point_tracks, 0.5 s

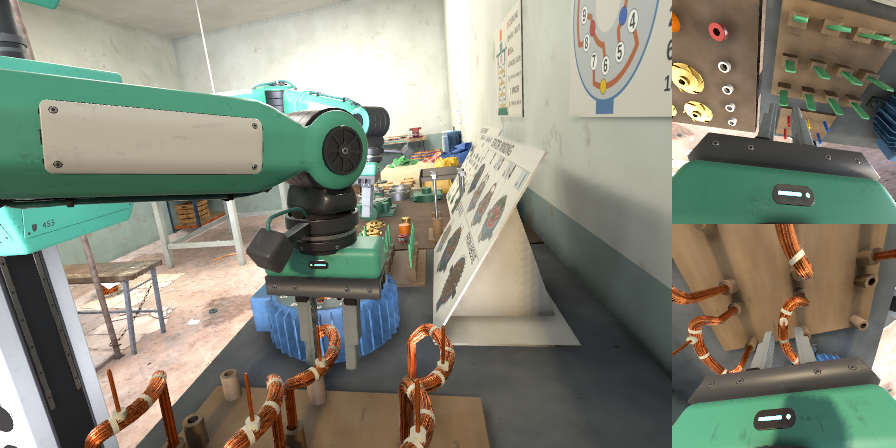R -3 134 402, 7 97 25, -97 0 24, 30. L 76 -32 940, -1 97 26, -23 25 -94, 21. Base. Camera 1122, -13 -96 -23
0: (323.1, 241.7, 0.372)
1: (355.5, 353.4, 0.396)
2: (308.6, 349.8, 0.408)
10: (367.6, 160.1, 0.909)
11: (364.8, 211.7, 0.921)
12: (367.4, 208.0, 0.960)
base: (0.000, 0.000, 0.000)

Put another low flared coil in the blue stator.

0: (321.1, 218.5, 0.366)
1: (339.6, 332.3, 0.394)
2: (320.6, 331.1, 0.399)
10: (367.6, 160.1, 0.909)
11: (364.9, 211.7, 0.921)
12: (367.5, 208.0, 0.960)
